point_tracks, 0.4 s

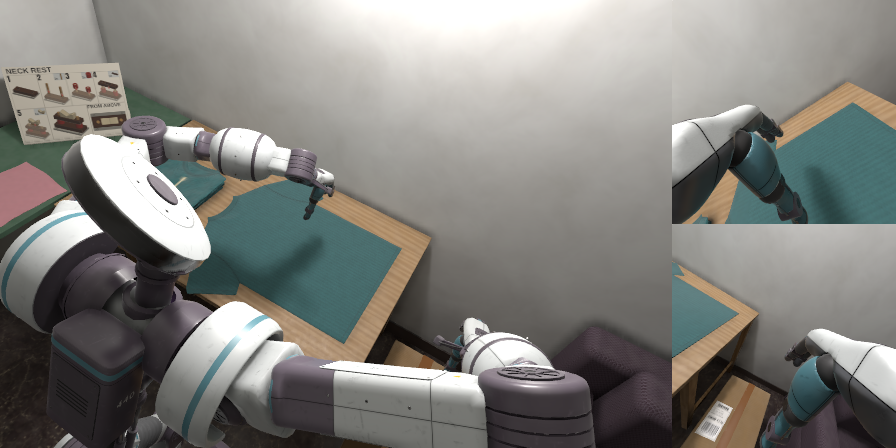R 329 339 1145, -14 61 78, 52 -63 58, 119, tips 21 -14 152, 30 130 154, 6 130 155. L -60 -71 1431, -15 68 72, -48 58 -65, 119, tips 22 14 152, 30 -130 154, 6 -130 154. Base. Camera 2027, 15 -68 -72
0: (474.5, 330.3, 1.051)
1: (447.4, 369.8, 1.105)
2: (465.5, 328.6, 1.186)
3: (0.021, -0.014, 0.152)
4: (0.030, 0.130, 0.154)
5: (0.006, 0.130, 0.155)
10: (322.1, 175.1, 1.345)
11: (306.5, 213.8, 1.386)
12: (327.5, 191.1, 1.477)
13: (0.022, 0.014, 0.152)
14: (0.030, -0.130, 0.154)
15: (0.006, -0.130, 0.154)
base: (0.000, 0.000, 0.000)

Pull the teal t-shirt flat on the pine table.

0: (468.9, 334.6, 1.063)
1: (440.8, 367.1, 1.135)
2: (464.0, 326.5, 1.198)
10: (322.1, 175.1, 1.345)
11: (306.6, 213.8, 1.386)
12: (327.5, 191.1, 1.477)
